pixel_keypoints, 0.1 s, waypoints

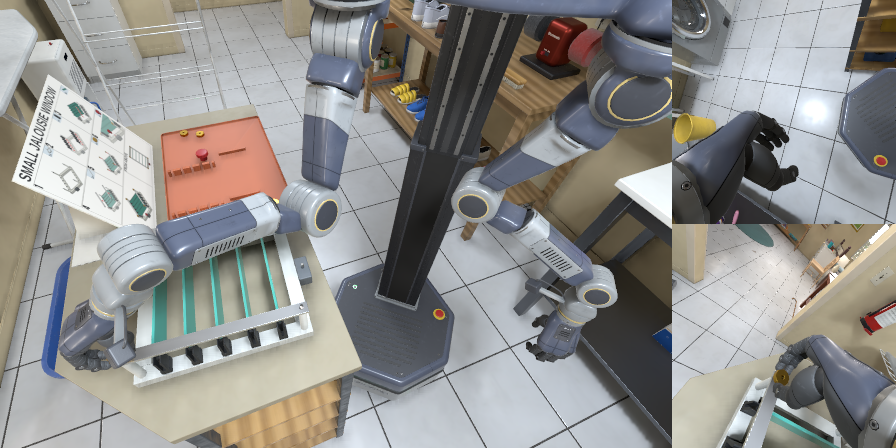R -356 213 547, -2 64 77, -95 23 -21, 17, tips 14 31 124, 24 63 125, 6 65 125, -10 43 56, -22 41 51. L 510 286 868, 13 28 95, 32 -92 23, 38, tips 15 -20 124, 21 -73 125, 4 -74 125, -12 -74 122, -28 -76 110. Base. Camera 1547, 1 -64 -77

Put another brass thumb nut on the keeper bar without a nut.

R238650498288692495274698501t502513496i498493498m500494498r500500500l501499502 L718666500698645501694684499t500500500i500500501m500500500r500500500l500500500 B500500500
